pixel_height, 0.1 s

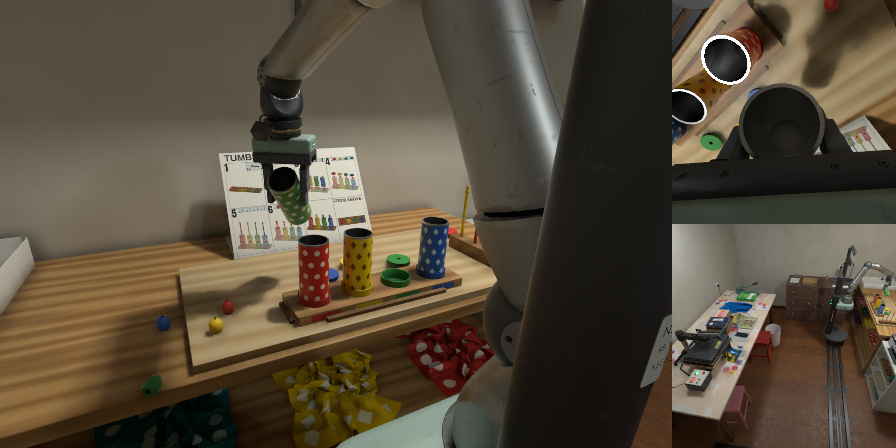R -94 190 710, 2 100 9, -98 0 20, 57. Base. Camera 419, 0 33 95, 100 -1 0

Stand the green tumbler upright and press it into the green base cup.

R287196230500500500490 B500445500
